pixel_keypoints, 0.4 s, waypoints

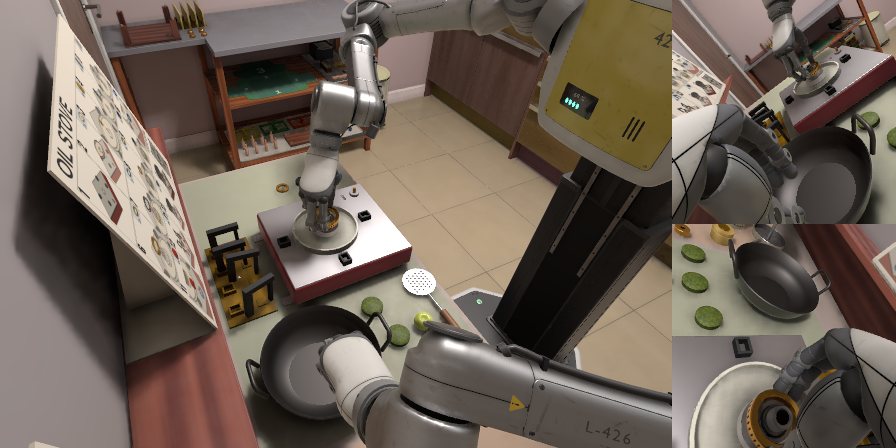R -23 -21 864, 2 63 78, -33 74 -59, 51, tips 13 16 134, 26 83 135, 7 84 135, -11 46 60. L 21 219 553, -10 58 81, 42 76 -49, 26, tips 15 -30 134, 25 -71 135, 7 -72 135, -11 -43 71. Base. Camera 699, 1 -72 -69

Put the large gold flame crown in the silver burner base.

R489417517493472502485497506t500523496i498487498m500490498r500499500 L527694500522759498506709502t500500500i500500500m500500500r500500500 B500500500
